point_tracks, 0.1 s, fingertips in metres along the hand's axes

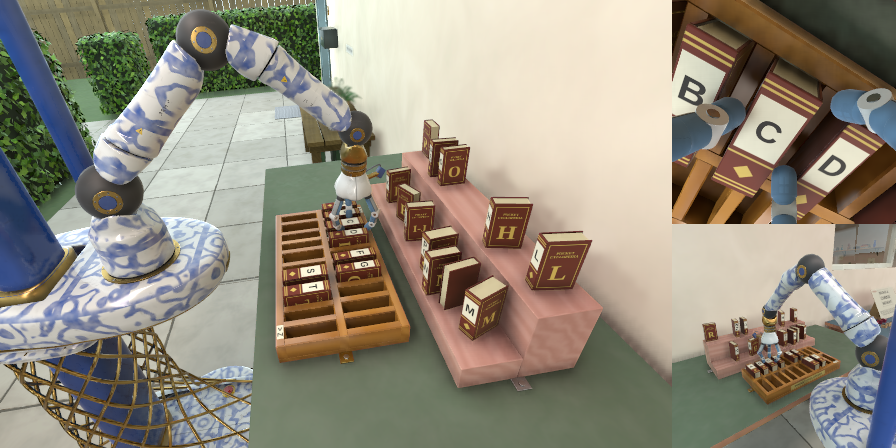R 40 -6 910, 0 79 61, 15 60 -78, 57, tips 0 -35 147, 37 19 147, -29 17 146. Base. Camera 1430, -7 -84 -55
0: (352.2, 180.6, 0.837)
1: (348.0, 212.2, 0.940)
2: (353.5, 230.0, 0.879)
3 thumb: (0.000, -0.035, 0.147)
4 index: (0.037, 0.019, 0.147)
5 middle: (-0.029, 0.017, 0.146)
base: (0.000, 0.000, 0.000)

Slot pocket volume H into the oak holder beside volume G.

0: (348.8, 173.6, 0.824)
1: (349.0, 206.7, 0.926)
2: (353.4, 223.2, 0.869)
3 thumb: (0.000, -0.033, 0.147)
4 index: (0.031, 0.017, 0.146)
5 middle: (-0.029, 0.016, 0.147)
